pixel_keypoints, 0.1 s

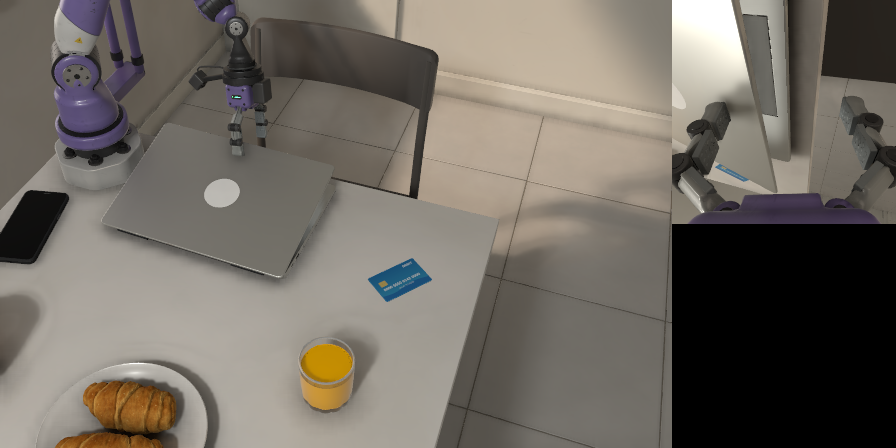R -149 -136 1296, 5 89 44, 34 -44 83, 82. Camera 866, 1 -71 -71

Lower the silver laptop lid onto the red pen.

R407293506404407510428374508
